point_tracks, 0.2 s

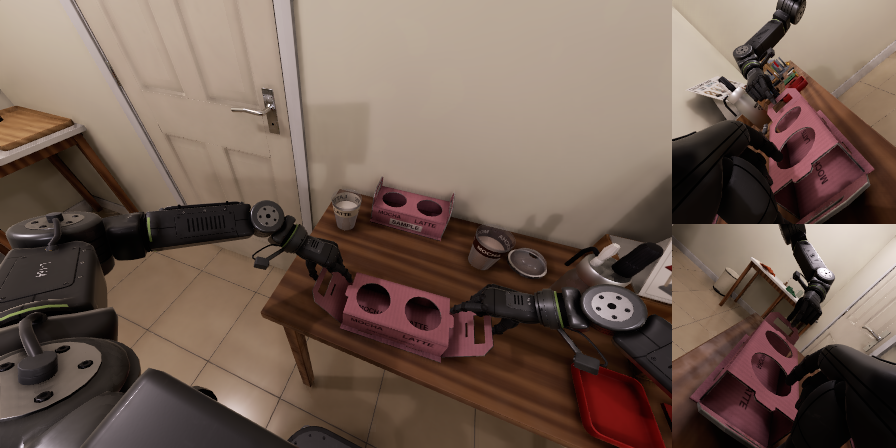R 276 195 519, -28 58 76, -88 -48 5, 49, tips 13 -3 103, 13 81 104, 5 37 62, -8 34 55, -18 32 51. L -8 124 587, 29 73 62, -92 3 40, 49, tips 12 3 104, 12 -81 104, 5 -36 62, -8 -33 55, -18 -33 50. Base. Head 22 45. Camera 598, 0 -70 -71
0: (521.3, 298.1, 0.427)
1: (487.2, 328.1, 0.517)
2: (456.4, 311.0, 0.520)
3: (0.013, -0.003, 0.103)
4: (0.013, 0.081, 0.104)
5: (0.005, 0.037, 0.062)
6: (-0.008, 0.034, 0.055)
7: (-0.018, 0.032, 0.051)
10: (313.3, 241.5, 0.513)
11: (318.1, 276.6, 0.601)
12: (345.4, 278.1, 0.574)
13: (0.012, 0.003, 0.104)
14: (0.012, -0.081, 0.104)
15: (0.005, -0.036, 0.062)
16: (-0.008, -0.033, 0.055)
17: (-0.018, -0.033, 0.050)
base: (0.000, 0.000, 0.000)
head: (0.388, 0.792)

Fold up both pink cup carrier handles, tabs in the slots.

0: (496.4, 283.6, 0.424)
1: (474.3, 318.7, 0.510)
2: (441.6, 303.4, 0.519)
3: (0.013, -0.001, 0.103)
4: (0.012, 0.081, 0.104)
5: (0.005, 0.037, 0.063)
6: (-0.009, 0.034, 0.056)
7: (-0.017, 0.032, 0.050)
10: (335.3, 240.4, 0.489)
11: (330.8, 275.8, 0.579)
12: (360.1, 279.2, 0.558)
13: (0.013, 0.002, 0.104)
15: (0.005, -0.037, 0.062)
17: (-0.018, -0.033, 0.049)
